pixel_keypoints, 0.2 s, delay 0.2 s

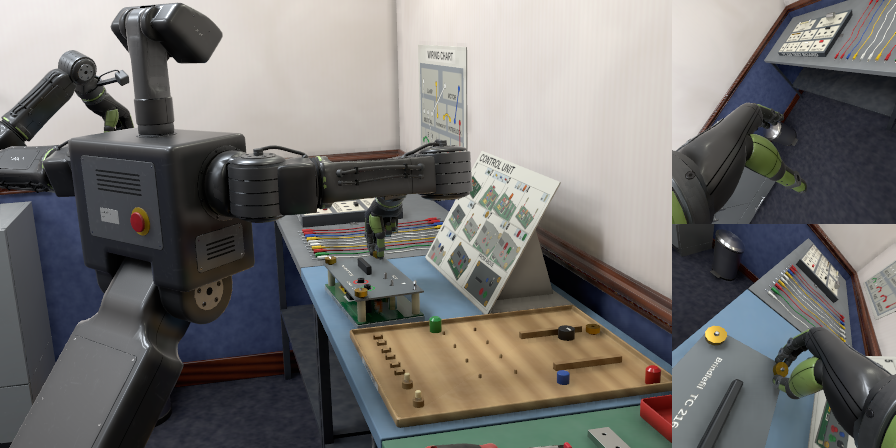R 95 61 1745, 5 97 25, -20 -23 95, 17, tips 14 30 124, 24 61 125, 7 64 126, -10 41 57, -22 41 52. L -522 -186 1864, 5 97 24, -31 24 -92, 96, tips 15 12 123, 21 -106 124, 4 -106 125, -13 -107 122, -28 -104 102. Base. Camera 579, -5 -97 -25

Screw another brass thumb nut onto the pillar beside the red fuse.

R539463501540542505543539495t502515496i498492497m499490496r500502499l500501499 L279310500271390500298379500
